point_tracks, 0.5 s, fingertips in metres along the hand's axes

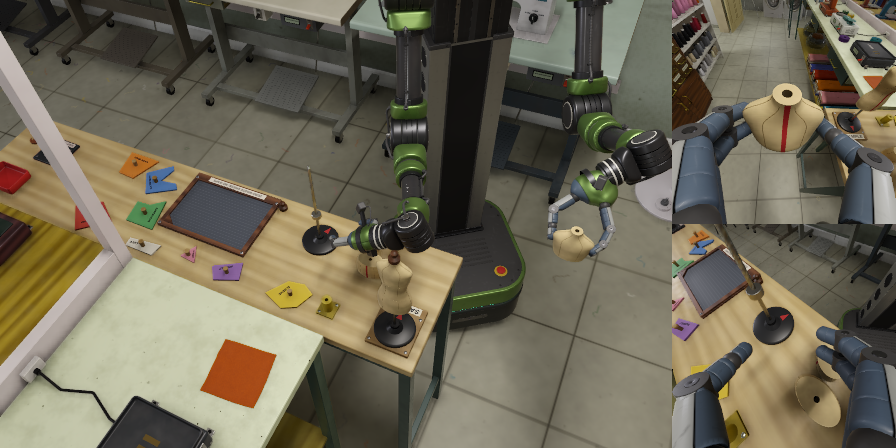R 33 23 1543, -36 -8 93, 89 -33 31, 70, tips 0 -44 145, 12 43 146, -12 43 146. L 486 34 1241, -41 91 -5, -86 -36 37, 67, tips 0 42 145, 12 -44 147, -12 -41 146. Base. Camera 1338, -8 -63 -78
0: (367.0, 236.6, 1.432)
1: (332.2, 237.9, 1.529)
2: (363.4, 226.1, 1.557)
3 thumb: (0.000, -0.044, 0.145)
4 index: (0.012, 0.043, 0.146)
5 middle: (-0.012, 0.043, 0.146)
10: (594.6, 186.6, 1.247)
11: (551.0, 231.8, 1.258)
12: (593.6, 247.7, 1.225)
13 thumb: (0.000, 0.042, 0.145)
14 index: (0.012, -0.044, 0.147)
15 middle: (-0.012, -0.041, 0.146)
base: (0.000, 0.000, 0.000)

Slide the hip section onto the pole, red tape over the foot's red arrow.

0: (397.4, 261.2, 1.434)
1: (357.0, 258.1, 1.523)
2: (385.1, 240.0, 1.552)
10: (594.9, 186.6, 1.247)
11: (554.8, 233.2, 1.255)
12: (590.2, 246.4, 1.228)
13 thumb: (0.000, 0.024, 0.142)
14 index: (0.012, -0.028, 0.146)
15 middle: (-0.012, -0.026, 0.144)
base: (0.000, 0.000, 0.001)
